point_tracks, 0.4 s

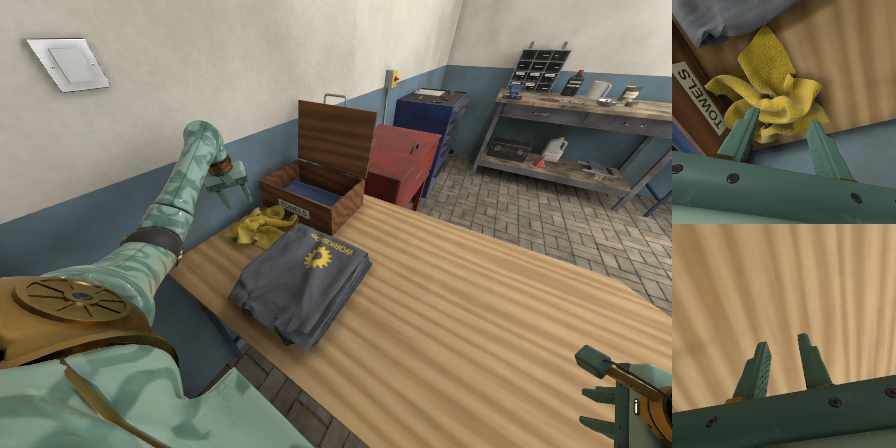R 400 288 347, 16 55 82, 53 -75 40, 30. L -304 -70 703, 8 66 75, -93 32 -18, 52. Base. Head 34 40. Camera 1390, 0 -76 -64
0: (677.4, 422.7, 0.249)
1: (591.9, 427.0, 0.337)
2: (594.2, 391.9, 0.357)
10: (220.4, 168.6, 0.614)
11: (226.4, 204.3, 0.697)
12: (249.6, 197.3, 0.710)
base: (0.000, 0.000, 0.000)
head: (0.593, 0.700)

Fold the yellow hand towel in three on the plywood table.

0: (677.5, 422.9, 0.249)
1: (591.9, 427.1, 0.337)
2: (594.2, 392.0, 0.357)
10: (226.2, 170.6, 0.617)
11: (231.0, 207.8, 0.692)
12: (252.0, 198.1, 0.718)
